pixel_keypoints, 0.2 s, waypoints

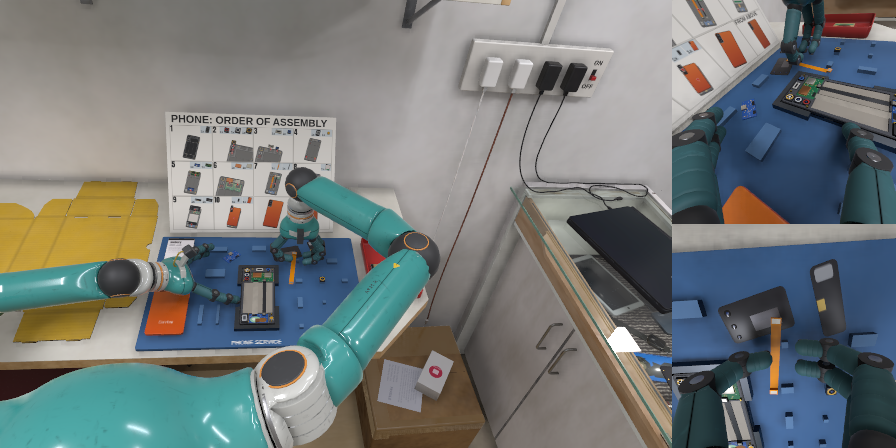R -94 91 1148, -10 75 66, 99 1 14, 22, tips 0 -20 130, 12 19 131, -12 18 130. L -265 114 1068, 61 5 79, 53 71 -46, 126, tips 0 75 145, 12 -74 147, -12 -74 147. Base. Camera 849, 11 -75 -65

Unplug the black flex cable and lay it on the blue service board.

R464493493451549493471549494t500500501i500500500m500500500 L340580502399613505372540502t500504498 B500500500
